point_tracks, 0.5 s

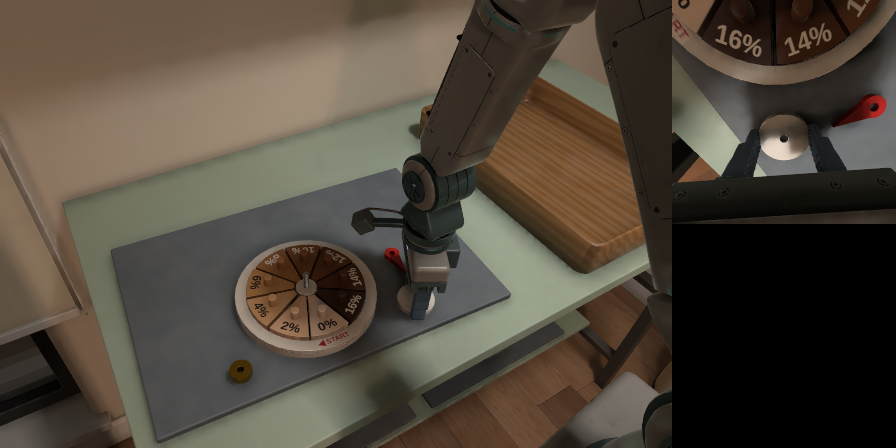R 118 107 786, -2 73 69, -1 -69 73, 51. Base. Camera 639, 3 -73 -69
0: (425.6, 237.5, 0.704)
1: (417.5, 314.1, 0.761)
2: (411.7, 276.5, 0.812)
base: (0.000, 0.000, 0.000)

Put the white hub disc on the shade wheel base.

0: (416.2, 221.6, 0.685)
1: (408.2, 299.3, 0.744)
2: (403.4, 265.4, 0.790)
